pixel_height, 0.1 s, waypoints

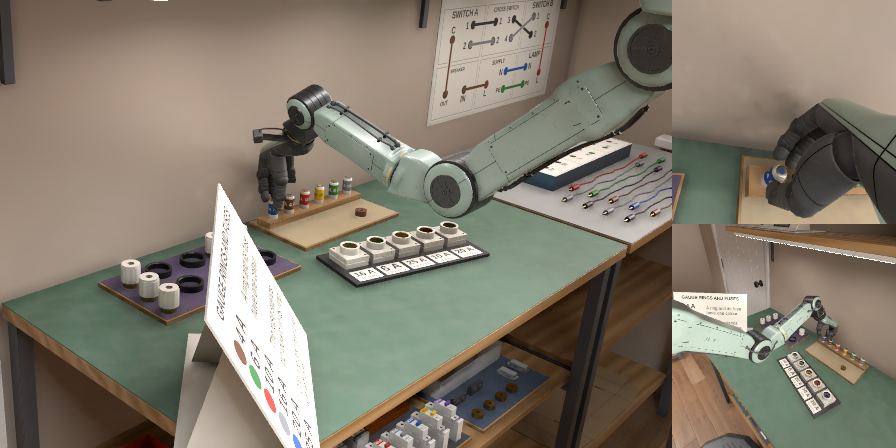R -78 654 1697, 0 100 0, -36 0 93, 28, tips 20 33 148, 31 80 150, 8 80 150, -13 49 80. Base. Camera 723, 3 38 92, 100 -8 0

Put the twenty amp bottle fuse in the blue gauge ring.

R273201061500500500500t500500500i500500500m500500500r500500500 B500500500
